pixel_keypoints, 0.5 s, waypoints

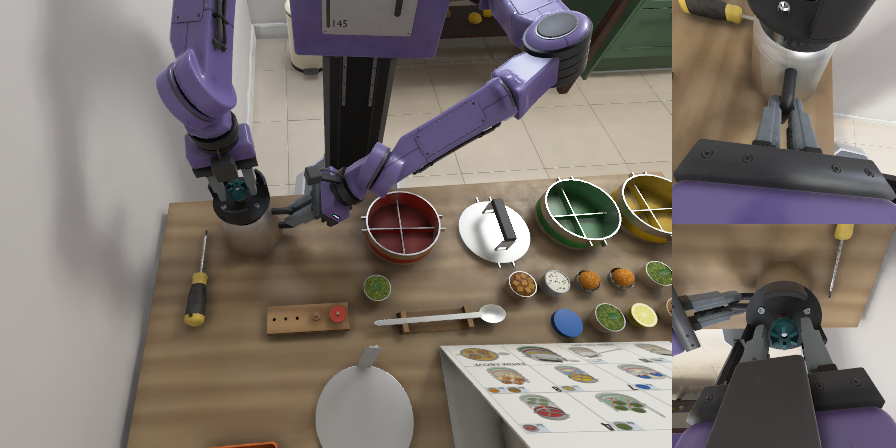R -174 -63 626, -1 50 87, -97 22 -14, 42. L -85 -17 717, -77 36 53, -6 -87 50, 14. Base. Camera 674, 1 -50 -87

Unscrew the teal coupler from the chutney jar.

R382373501406440499395449503 L503451499457479495457493504 B500500500
